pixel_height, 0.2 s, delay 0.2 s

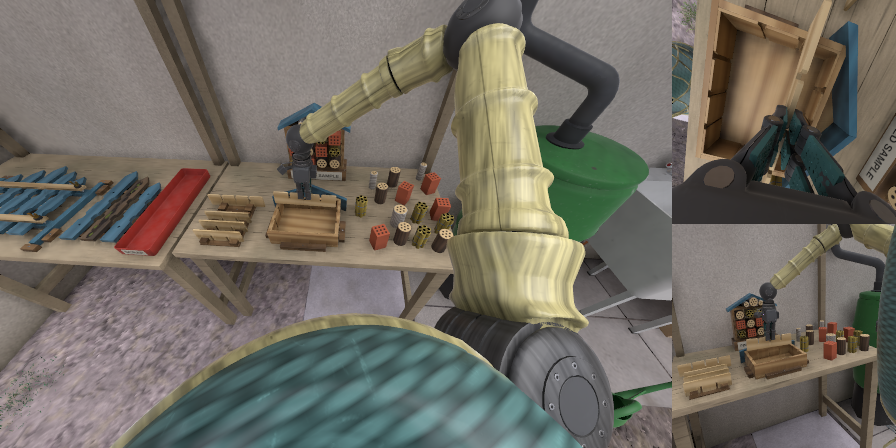R -123 591 657, -5 100 1, 6 0 100, 5. Head -26 49. Camera 737, 0 76 65, 100 0 0

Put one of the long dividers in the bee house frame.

R305197133499500499495 E500500
